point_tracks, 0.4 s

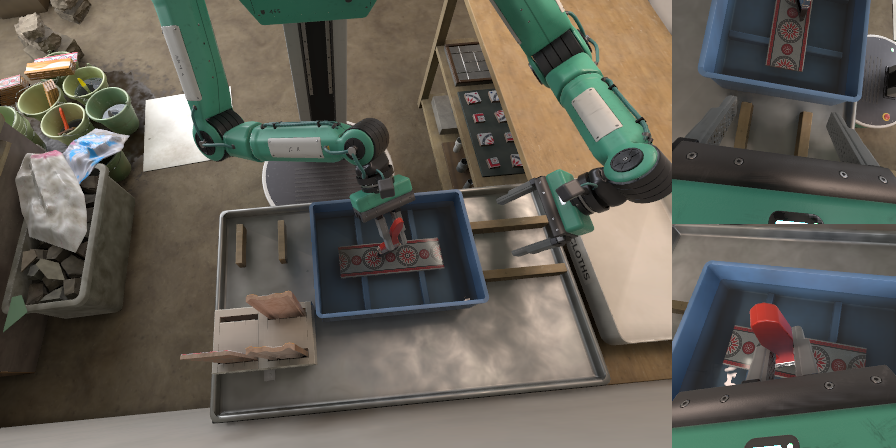R 119 34 703, 33 87 37, -91 40 -14, 19. L 344 2 681, -55 37 75, -9 -92 39, 100. Base. Camera 1570, -3 -40 -92
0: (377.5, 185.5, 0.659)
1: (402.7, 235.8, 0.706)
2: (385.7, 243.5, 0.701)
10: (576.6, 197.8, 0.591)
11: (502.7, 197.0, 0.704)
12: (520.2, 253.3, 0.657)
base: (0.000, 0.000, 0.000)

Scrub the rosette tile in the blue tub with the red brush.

0: (337.5, 186.5, 0.661)
1: (360.8, 238.5, 0.707)
2: (351.9, 242.5, 0.704)
